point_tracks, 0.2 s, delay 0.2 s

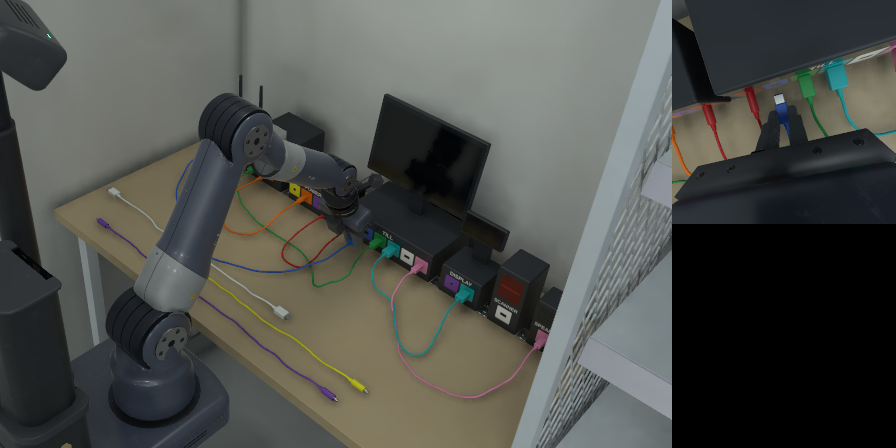R 38 32 1797, 18 57 80, 74 46 -49, 15. Base. Camera 1969, 8 -79 -61
0: (342.9, 205.2, 1.701)
1: (346.3, 233.8, 1.805)
2: (358.3, 241.2, 1.789)
base: (0.000, 0.000, 0.000)

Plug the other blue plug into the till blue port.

0: (347.2, 202.4, 1.708)
1: (352.9, 232.8, 1.809)
2: (359.8, 237.0, 1.800)
